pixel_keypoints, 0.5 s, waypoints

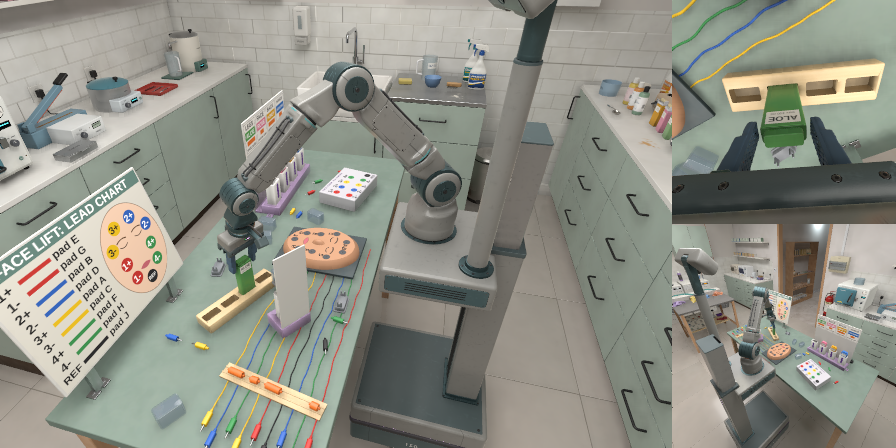R -250 102 1072, -12 73 67, -65 45 -62, 55. Base. Camera 831, -1 -81 -58

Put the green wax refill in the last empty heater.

R403495487413537482397553493 B500500500
